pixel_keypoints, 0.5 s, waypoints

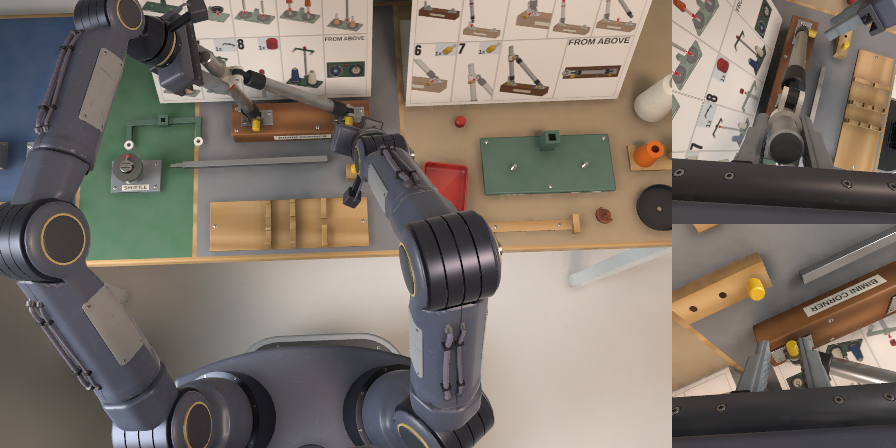R 35 -160 1157, -15 -27 95, -95 -22 -22, 28. L -192 -243 1031, 49 13 86, 21 94 -26, 31. Base. Camera 1989, -1 -24 -97

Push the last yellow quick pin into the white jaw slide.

R565391503536399499522368490 L330236500384284504382269496 B500500500
